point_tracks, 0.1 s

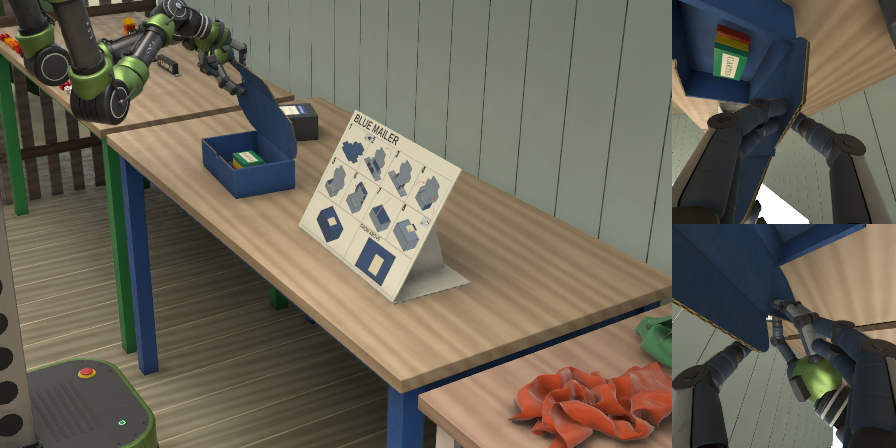R -280 -410 2610, 24 50 83, -96 24 14, 55, tips 0 -37 146, 12 36 147, -12 35 147. L -250 -361 2693, 58 81 -2, 63 -43 65, 0, tips 0 8 144, 12 -4 144, -12 -9 147. Base. Camera 995, 0 -91 -42
0: (210.9, 34.2, 2.510)
1: (240.7, 60.7, 2.605)
2: (213.2, 68.3, 2.615)
3: (0.000, -0.037, 0.146)
4: (0.012, 0.036, 0.147)
5: (-0.012, 0.035, 0.147)
10: (215.4, 51.5, 2.696)
11: (244.1, 86.5, 2.700)
12: (238.9, 89.1, 2.687)
13: (0.000, 0.008, 0.144)
14: (0.012, -0.004, 0.144)
15: (-0.012, -0.009, 0.147)
base: (0.000, 0.000, 0.000)

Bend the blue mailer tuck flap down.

0: (199.3, 47.4, 2.509)
1: (231.2, 71.1, 2.604)
2: (204.2, 80.0, 2.616)
5: (-0.012, 0.036, 0.147)
10: (215.1, 51.3, 2.696)
11: (244.0, 86.2, 2.699)
12: (238.8, 88.8, 2.687)
13: (0.000, -0.013, 0.132)
14: (0.012, 0.010, 0.137)
15: (-0.012, 0.012, 0.136)
